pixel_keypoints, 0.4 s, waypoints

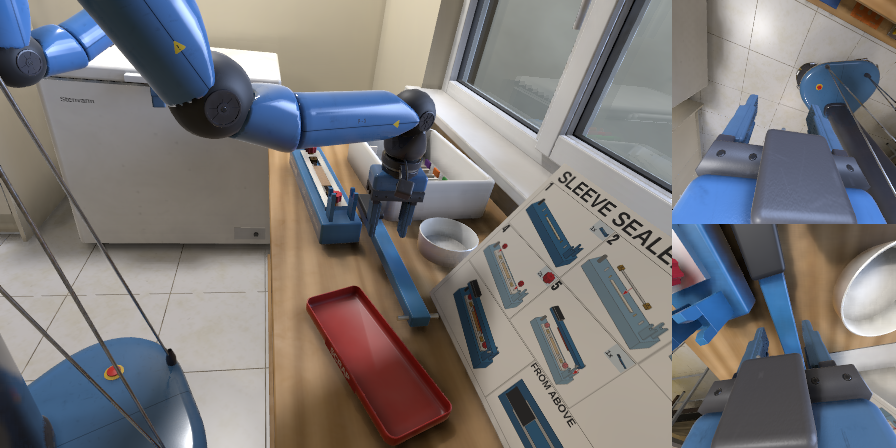R 97 8 759, -11 83 55, 99 3 16, 50. L -442 -317 992, -11 83 55, 32 56 -77, 71. Base. Camera 1255, 11 -83 -54

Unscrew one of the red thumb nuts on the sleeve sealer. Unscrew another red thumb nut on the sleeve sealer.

R557354461532440487558455442 L361247501358326513371319486 B500500500
